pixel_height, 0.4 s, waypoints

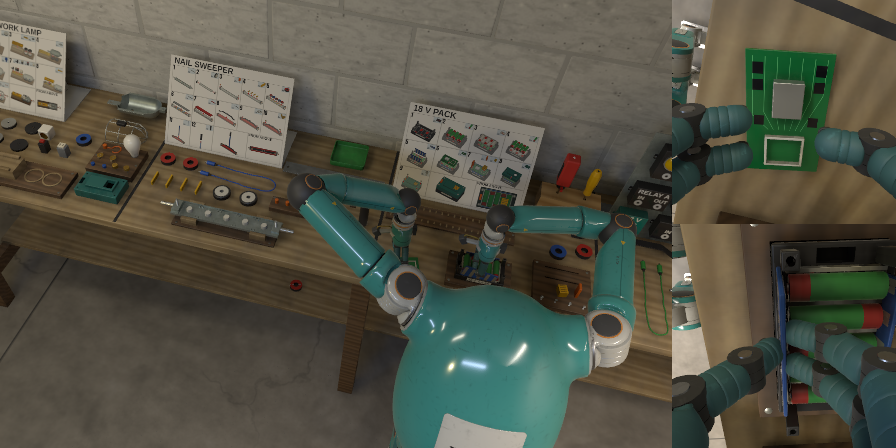R 495 1410 1050, 0 100 4, 21 -4 98, 0, tips 0 -8 145, 12 7 146, -12 7 147. L 263 1426 1101, 1 100 0, -5 0 100, 33, tips 0 25 129, 12 -25 131, -12 -25 130. Base. Camera 1485, 5 76 65, 100 -6 0

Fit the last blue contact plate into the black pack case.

R478270069500500501500t500508497i500495498m500493497 L395255059500500500499t500501500i500500500m500500500 B500500500
